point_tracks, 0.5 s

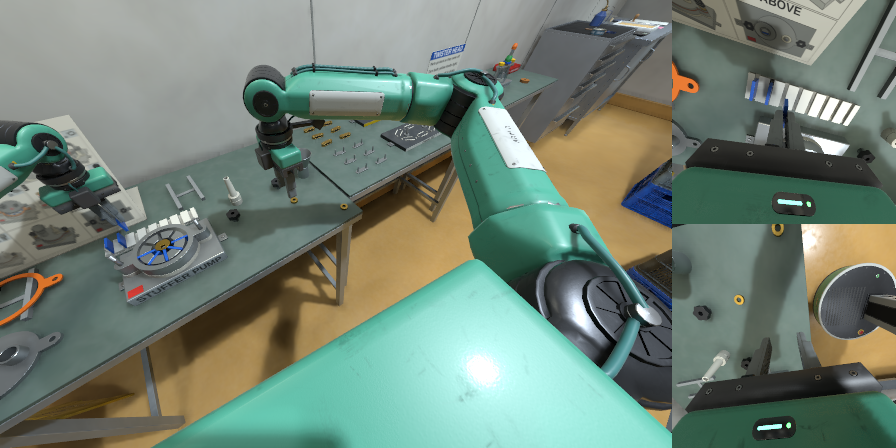R -119 -90 544, 0 64 77, 60 62 -51, 38. L -557 -14 565, -1 64 77, 73 -53 44, 5. Base. Camera 522, 0 -64 -77
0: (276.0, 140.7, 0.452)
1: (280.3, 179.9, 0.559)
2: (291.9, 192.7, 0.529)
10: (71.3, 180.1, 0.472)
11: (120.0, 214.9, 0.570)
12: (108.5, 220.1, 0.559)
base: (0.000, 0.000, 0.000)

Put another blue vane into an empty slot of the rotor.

0: (276.0, 140.7, 0.451)
1: (280.4, 179.9, 0.559)
2: (292.0, 192.7, 0.529)
10: (69.3, 176.7, 0.422)
11: (121.1, 215.6, 0.520)
12: (112.3, 221.5, 0.508)
